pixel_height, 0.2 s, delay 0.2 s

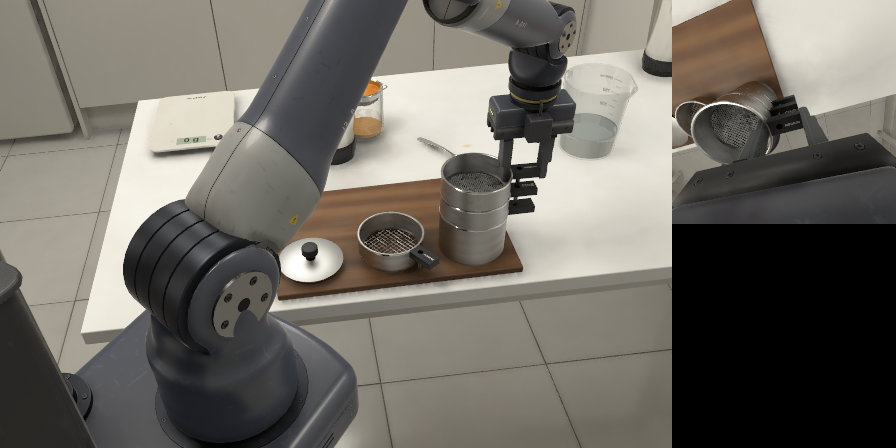R 243 619 853, 0 100 0, 100 0 9, 45. Base. Camera 769, -4 64 77, 100 6 0

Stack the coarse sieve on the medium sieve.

R522169150500500500516
